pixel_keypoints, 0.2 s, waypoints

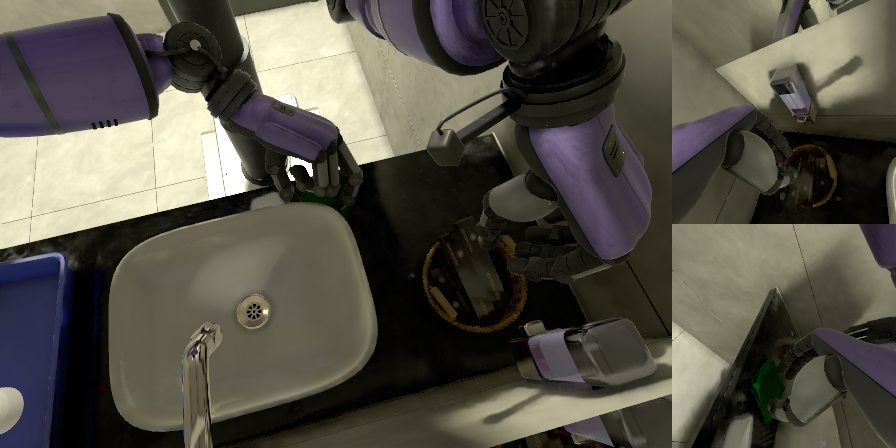R -40 -52 735, 14 79 59, 99 -9 -12, 62, tips 26 38 217, 41 126 219, 11 126 219, -17 70 116, -37 69 104. L 247 35 503, -8 37 93, -83 -55 14, 25, tips 26 -56 217, 36 -107 219, 7 -107 219, -22 -108 213, -48 -112 191. Camera 714, -3 -37 -93

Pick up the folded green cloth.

R470384502462465502497460502t500500500r500500500l500500500 L727487500654521501684549500t500500500m500500500r500501500l500501500
